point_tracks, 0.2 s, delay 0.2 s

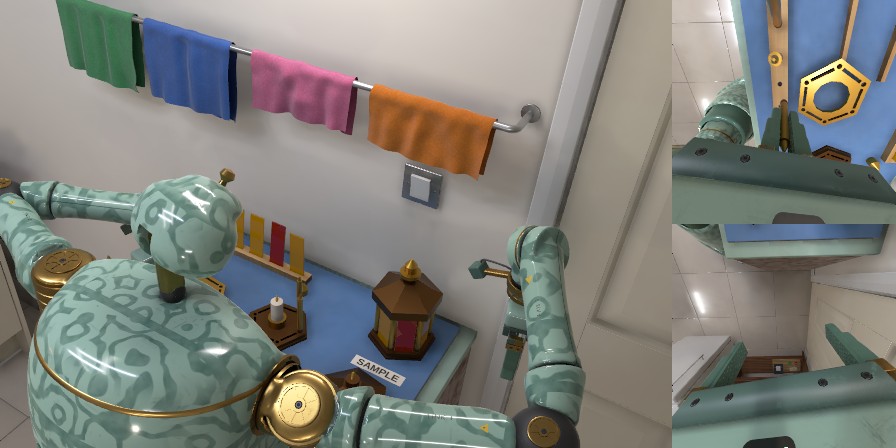R 300 209 1152, -3 80 59, 33 -55 76, 110. L -372 141 1479, -4 80 60, 71 -40 58, 11. Base. Camera 1119, 4 -80 -60
0: (525.7, 293.6, 1.081)
1: (506.4, 373.6, 1.103)
2: (516.7, 320.6, 1.202)
10: (157.8, 244.9, 1.407)
11: (170.4, 284.5, 1.488)
12: (158.3, 291.0, 1.470)
base: (0.000, 0.000, 0.000)

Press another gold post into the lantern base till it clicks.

0: (526.2, 293.7, 1.081)
1: (506.8, 373.7, 1.103)
2: (517.1, 320.7, 1.202)
10: (199.1, 251.2, 1.386)
11: (207.1, 292.0, 1.465)
12: (199.8, 296.6, 1.452)
